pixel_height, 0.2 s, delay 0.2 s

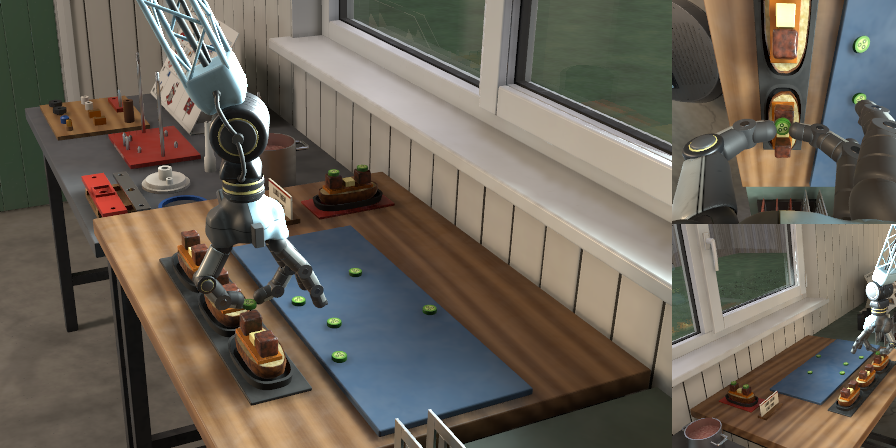R -126 705 1261, 2 100 1, 92 -2 39, 15, tips 0 -22 158, 30 100 174, 0 16 160, -30 100 173. Base. Camera 800, 0 42 91, 100 0 0

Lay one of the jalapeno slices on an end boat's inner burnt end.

R251310080500500500501t500499500i500500500m500501500r500500500 B500500500
